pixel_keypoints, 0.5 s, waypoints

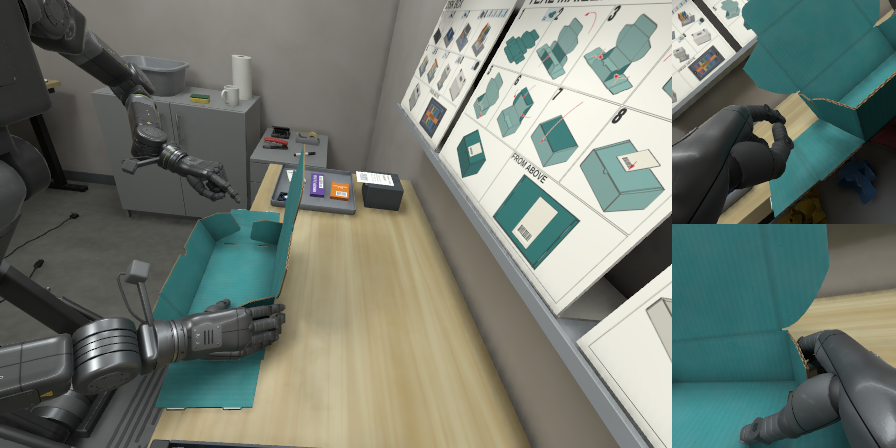R -155 159 573, 16 8 98, 99 -5 -16, 90, tips 30 -4 125, 21 102 125, 4 99 125, -12 95 121, -27 96 107. L -288 -50 793, 40 82 40, -89 24 39, 0, tips 33 -78 95, 28 -110 121, 6 -40 64, -10 -38 59, -22 -37 55. Base. Camera 1303, 13 -83 -55

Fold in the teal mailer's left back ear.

R378656518388634513440632514t485500500i500498501m500501500r500500500l499500500 L355405502382469501387466501t500500501i500499500m500500500r500500500l500500500 B500500500
